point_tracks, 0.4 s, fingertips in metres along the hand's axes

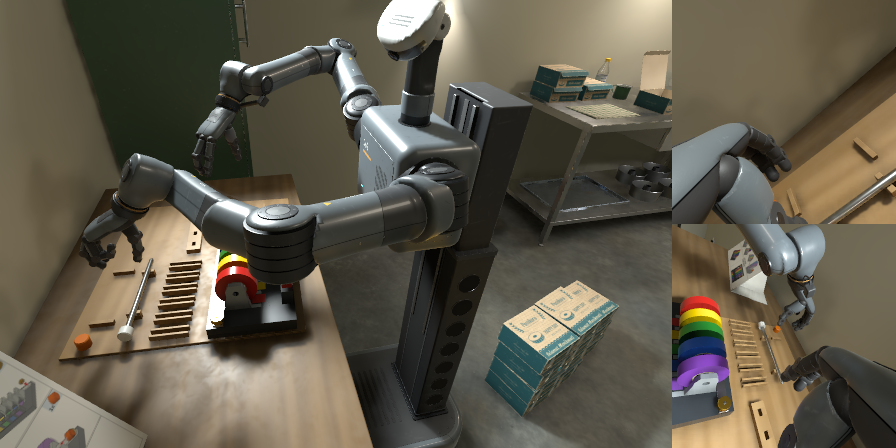R -300 -160 993, -2 82 57, -58 45 -68, 95, tips 16 -9 123, 29 102 125, 6 103 124, -13 40 66. L -459 72 803, -2 83 56, 99 -7 15, 50, tips 17 -14 123, 27 -80 125, 6 -80 125, -13 -41 67. Base. Camera 673, 2 -83 -56
0: (213.4, 117.0, 0.925)
1: (237.4, 154.7, 1.032)
2: (202.8, 169.7, 0.954)
3 thumb: (0.016, -0.009, 0.123)
4 index: (0.029, 0.102, 0.125)
5 middle: (0.006, 0.103, 0.124)
6 ring: (-0.013, 0.040, 0.066)
10: (100.3, 208.8, 0.736)
11: (136.3, 255.3, 0.809)
12: (101.0, 258.2, 0.798)
13 thumb: (0.017, -0.014, 0.123)
14 index: (0.027, -0.080, 0.125)
15 middle: (0.006, -0.080, 0.125)
16 ring: (-0.013, -0.041, 0.067)
base: (0.000, 0.000, 0.000)

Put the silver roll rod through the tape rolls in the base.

0: (213.4, 117.2, 0.926)
1: (237.4, 154.8, 1.033)
2: (202.8, 169.9, 0.955)
4 index: (0.028, 0.102, 0.125)
10: (101.9, 213.3, 0.742)
11: (135.8, 259.2, 0.814)
12: (104.5, 261.8, 0.805)
13 thumb: (0.017, -0.020, 0.123)
14 index: (0.026, -0.075, 0.125)
15 middle: (0.006, -0.075, 0.125)
